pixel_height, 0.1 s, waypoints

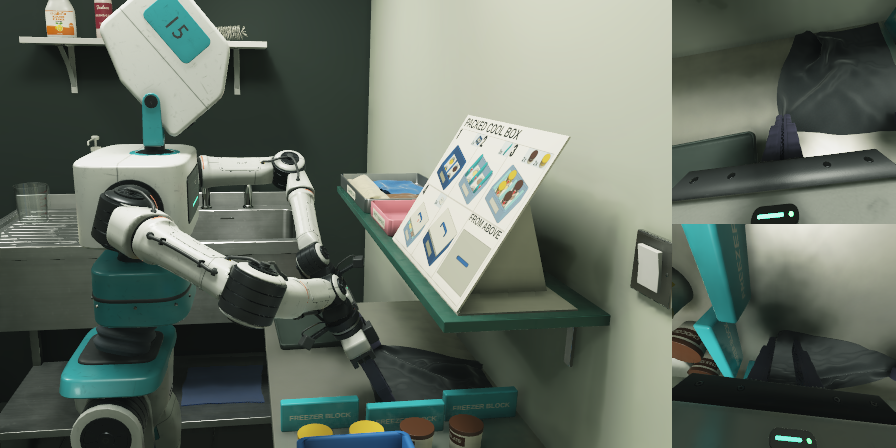R 113 649 1181, 48 87 6, -14 0 99, 31. L 100 635 1410, 57 82 8, 13 0 -99, 2. Base. Camera 673, 0 24 97, 100 -1 0

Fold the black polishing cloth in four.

R385396020 L373341039500500499498 B500500500
